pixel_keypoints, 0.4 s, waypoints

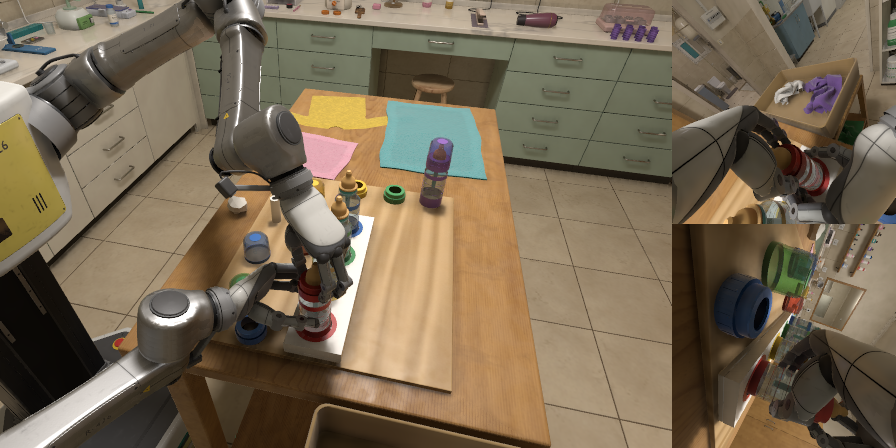R -40 140 704, 93 30 20, 4 -64 77, 46, tips 13 18 134, 25 80 135, 6 81 135, -11 81 132. L -34 91 661, -2 76 65, -70 -47 53, 46, tips 13 -19 134, 26 -80 135, 6 -81 135, -11 -46 60. Base. Camera 1499, 2 -77 -64

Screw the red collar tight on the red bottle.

R407593500474641508477604492t502543486i498476493m499485495r500493499 L478498501472568500485600500t503458486i498523494m500521493r500500501 B500500500
